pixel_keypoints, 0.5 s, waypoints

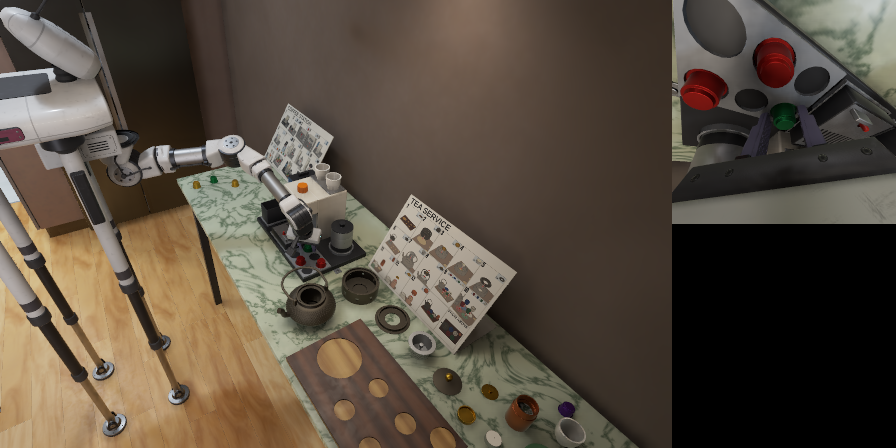R -102 83 1374, 5 47 88, -98 -16 15, 38. Base. Camera 964, 4 -78 -62

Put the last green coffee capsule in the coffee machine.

R460503462474530465455524466 B500500500
